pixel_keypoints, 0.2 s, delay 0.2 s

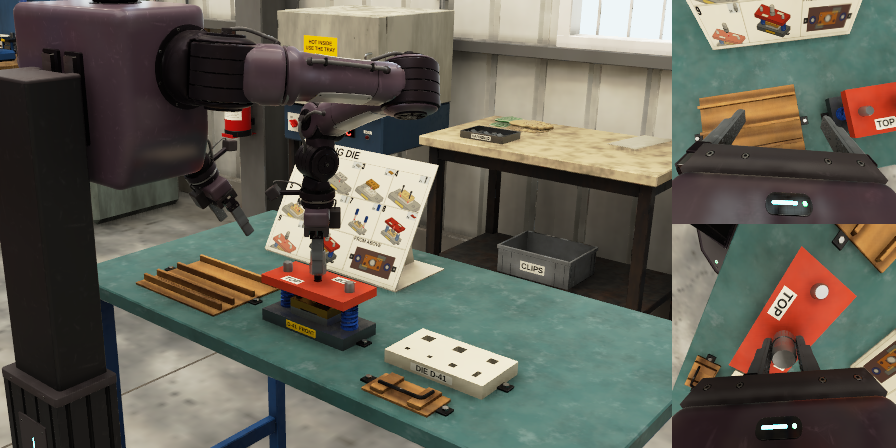R -36 78 1658, 0 95 30, 2 -30 95, 33. L -220 -5 1807, 41 73 54, 57 26 -78, 110. Base. Camera 724, 0 -95 -31

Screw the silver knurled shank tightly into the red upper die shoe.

R481478501481566511482561492 L370432500412507500384484500 B500500500
